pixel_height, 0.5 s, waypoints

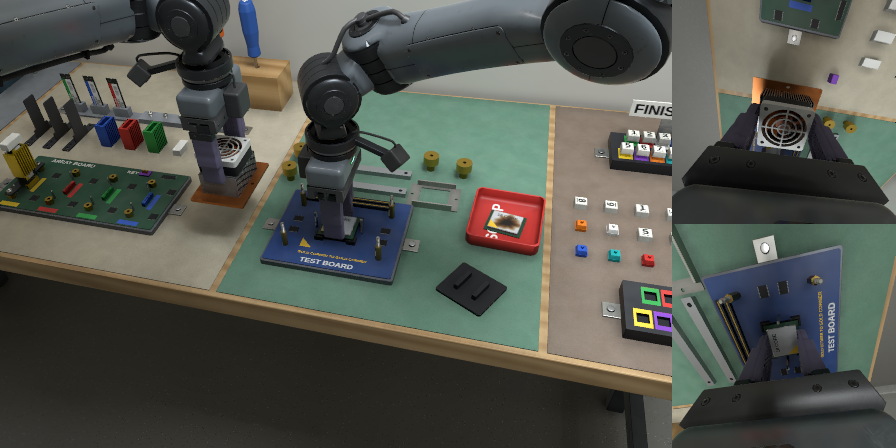R -30 576 644, 0 100 0, -28 0 -96, 37. L -183 491 688, 0 100 0, 28 0 96, 68. Base. Camera 608, -4 67 74, 100 6 0

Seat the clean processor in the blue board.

R338220028500500500515 L224156118500500500492
